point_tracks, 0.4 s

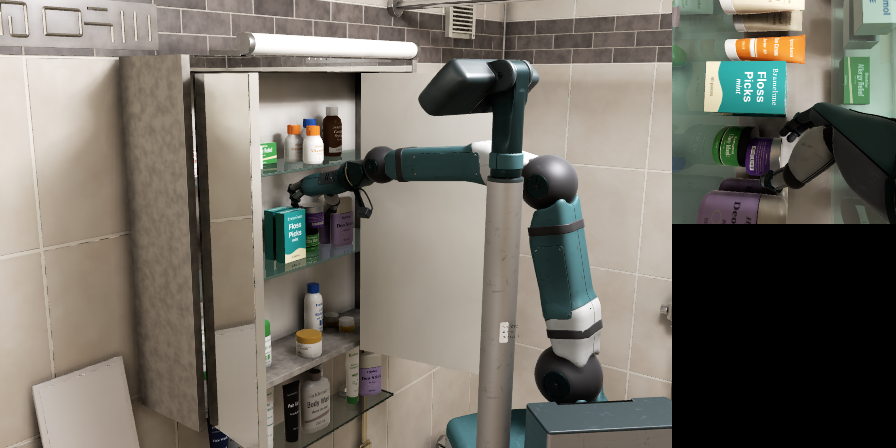R -52 -39 1600, -16 47 87, -97 -25 -4, 63, tips 15 8 125, 21 85 125, 4 86 125. Camera 623, 0 -98 -21
0: (319.7, 178.0, 1.496)
1: (329.9, 210.4, 1.601)
2: (294.7, 201.2, 1.598)
3: (0.015, 0.008, 0.125)
4: (0.021, 0.085, 0.125)
5: (0.004, 0.086, 0.125)

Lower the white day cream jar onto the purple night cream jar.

0: (335.3, 181.6, 1.467)
1: (341.8, 211.6, 1.579)
2: (304.4, 197.4, 1.571)
3: (0.015, 0.002, 0.125)
4: (0.021, 0.092, 0.125)
5: (0.004, 0.092, 0.125)
